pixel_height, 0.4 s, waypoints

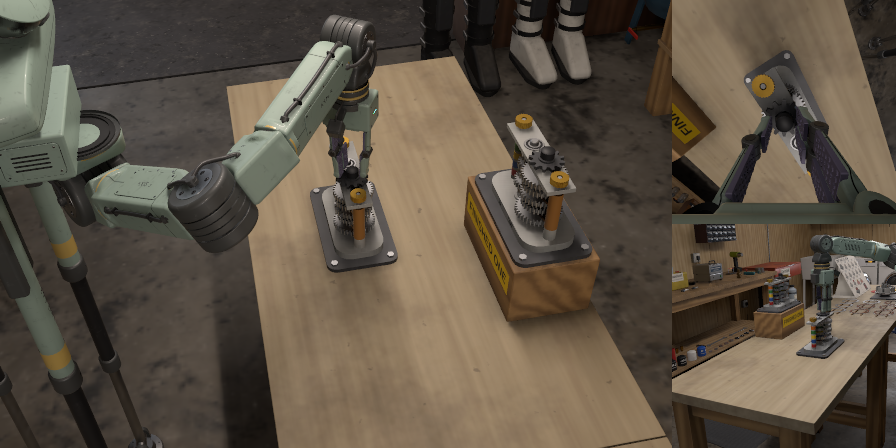R -9 884 1118, 0 100 0, -94 0 34, 30. Base. Camera 1054, -3 68 74, 100 4 0

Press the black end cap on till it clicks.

R350156188500500500499 B500500500
